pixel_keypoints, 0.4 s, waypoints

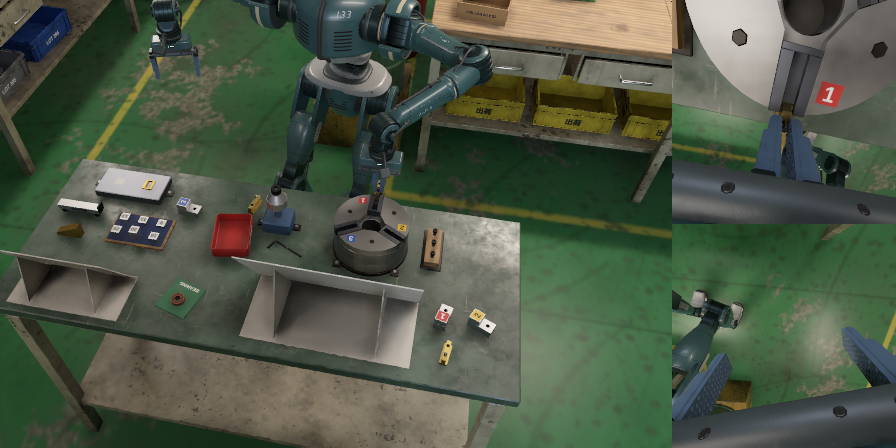R -484 -463 1891, -1 66 75, -99 9 -9, 110. L 116 -101 1684, -1 66 75, -98 -15 11, 7. Base. Camera 1326, 1 -66 -75

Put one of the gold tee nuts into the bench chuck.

R335222500 L541410484535457485542459485
